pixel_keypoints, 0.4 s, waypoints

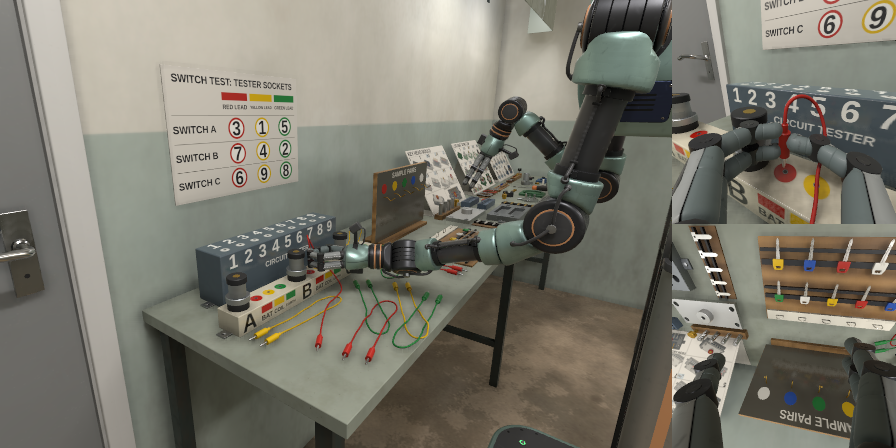R 465 -162 1289, -25 76 60, -54 41 -74, 126, tips 0 -75 146, 12 74 147, -12 74 147. L -67 74 935, -99 -2 16, 16 -24 96, 4, tips 0 11 129, 12 -10 131, -12 -10 130. Base. Camera 420, 1 -96 -28

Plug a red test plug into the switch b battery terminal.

R655379500643416500631437500 L520549502472544498470547505t500485490i500514492m500513493 B500500500
